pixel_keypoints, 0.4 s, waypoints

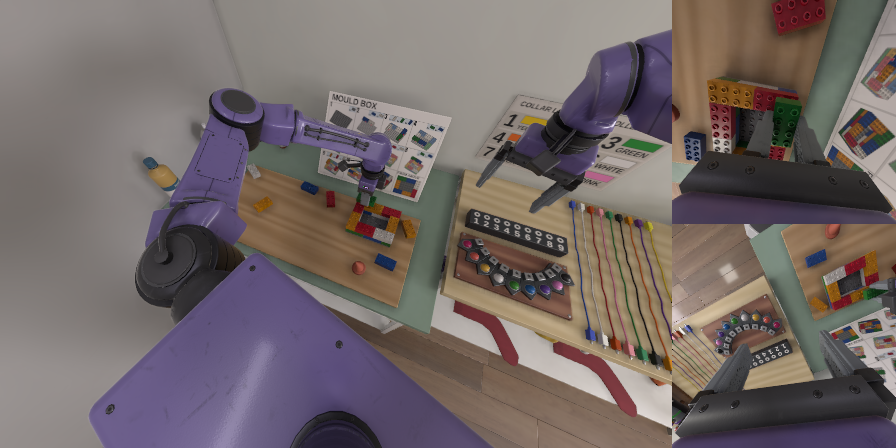R 344 -64 444, 0 51 86, -79 -53 31, 94. L 105 -90 768, 0 51 86, 38 -79 47, 31. Base. Head 38 59. Camera 704, 0 -51 -86

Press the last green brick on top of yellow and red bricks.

R723376500 L534425508530457498528465517 B500500500
